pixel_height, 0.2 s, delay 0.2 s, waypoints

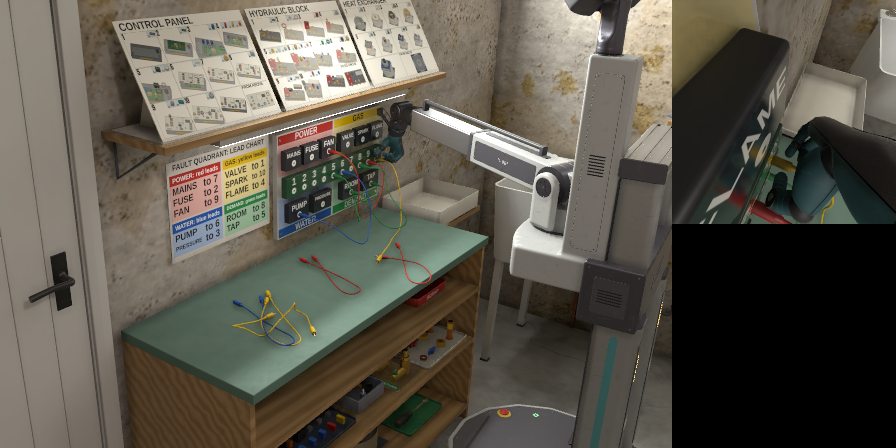R 178 802 2672, -60 79 -12, 52 50 69, 8, tips 17 28 104, 17 68 105, 7 34 81, -9 30 73, -18 31 65. Base. Camera 1027, 1 37 93, 100 -2 0

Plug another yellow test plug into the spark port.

R388157245500500500512t499492502i499507500m500502505r500501504l500501505 B500499500
